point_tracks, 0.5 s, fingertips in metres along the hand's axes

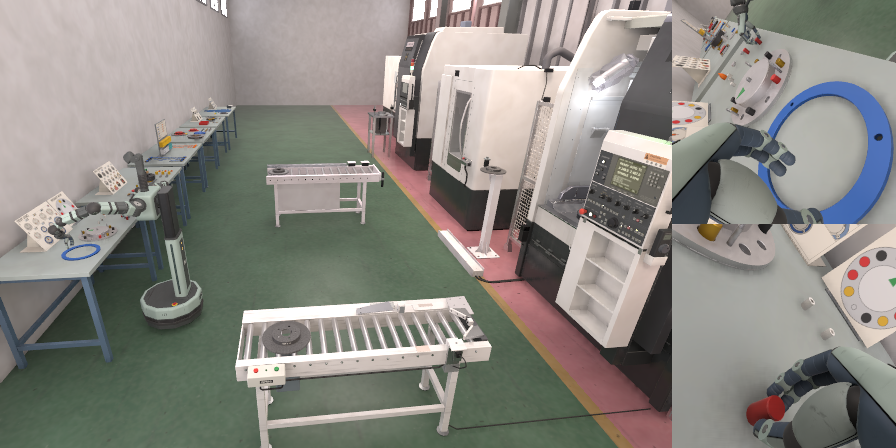R -1935 -64 3580, -1 91 41, -96 11 -27, 17, tips 12 24 105, 20 55 106, 5 52 105, -9 34 56. L -1962 161 2851, 0 91 41, 12 41 -90, 41, tips 13 -12 104, 20 -66 105, 5 -67 105, -8 -34 56. Base. Camera 2307, 1 -91 -41
0: (123.3, 204.0, 3.531)
1: (128.2, 215.9, 3.585)
2: (123.8, 216.3, 3.575)
3 thumb: (0.012, 0.024, 0.105)
4 index: (0.020, 0.055, 0.106)
5 middle: (0.005, 0.052, 0.105)
6 ring: (-0.009, 0.034, 0.056)
10: (64.2, 230.2, 2.801)
11: (66.8, 246.9, 2.823)
12: (70.9, 243.0, 2.878)
13 thumb: (0.013, -0.012, 0.104)
14 index: (0.020, -0.066, 0.105)
15 middle: (0.005, -0.067, 0.105)
16 ring: (-0.008, -0.034, 0.056)
base: (0.000, 0.000, 0.000)

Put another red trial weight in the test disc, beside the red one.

0: (121.4, 198.6, 3.501)
1: (125.3, 210.8, 3.552)
2: (122.9, 211.0, 3.546)
3 thumb: (0.013, 0.036, 0.101)
4 index: (0.019, 0.047, 0.103)
5 middle: (0.005, 0.049, 0.103)
6 ring: (-0.009, 0.034, 0.052)
10: (64.2, 230.2, 2.801)
11: (66.8, 246.9, 2.823)
12: (70.9, 243.0, 2.879)
15 middle: (0.005, -0.066, 0.105)
16 ring: (-0.008, -0.034, 0.055)
